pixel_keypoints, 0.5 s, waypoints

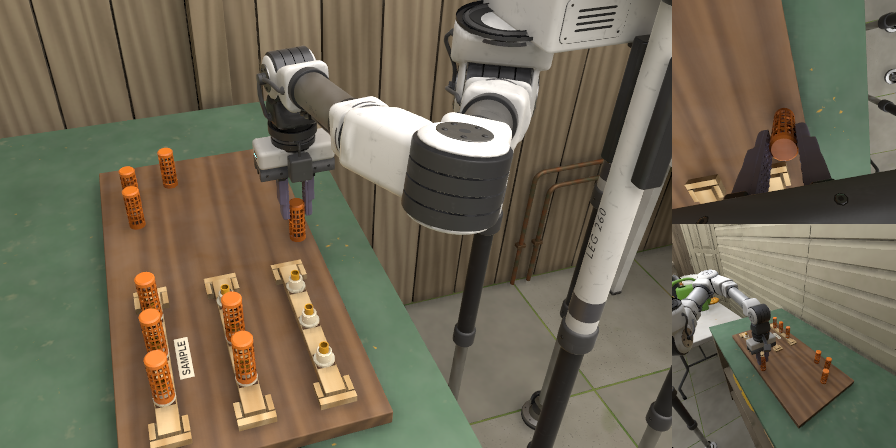R -61 -25 1043, 0 79 61, 95 -19 24, 24. Base. Camera 702, 0 -79 -62

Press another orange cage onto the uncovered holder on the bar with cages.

R430376430423486436445480434 B500500500
